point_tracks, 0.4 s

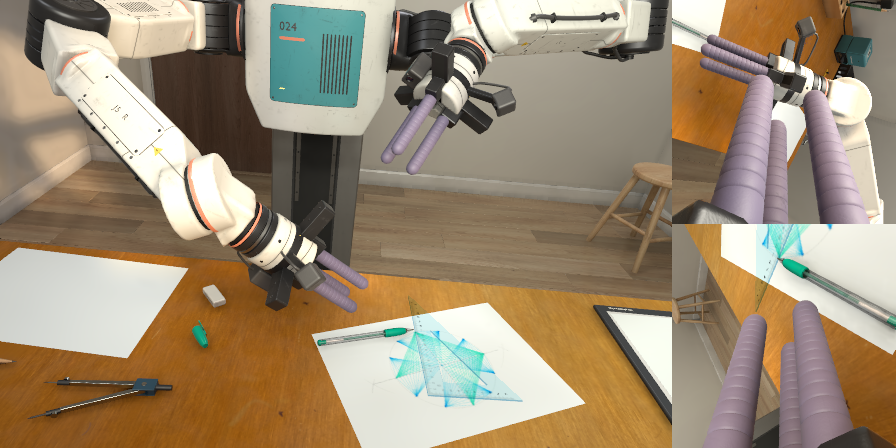R 20 95 664, 71 52 48, -11 75 -65, 24. L 83 -87 620, -53 80 -28, -18 -43 -88, 27. Camera 463, 7 -88 -47
0: (283.5, 249.0, 0.607)
1: (351.2, 278.5, 0.678)
2: (348.2, 305.5, 0.650)
10: (443.2, 88.4, 0.654)
11: (398.2, 144.7, 0.599)
12: (400.5, 165.1, 0.641)

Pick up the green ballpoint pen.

0: (303.3, 258.7, 0.606)
1: (368.8, 284.4, 0.680)
2: (366.9, 312.3, 0.653)
10: (432.6, 89.2, 0.655)
11: (386.1, 144.5, 0.600)
12: (390.9, 165.9, 0.640)
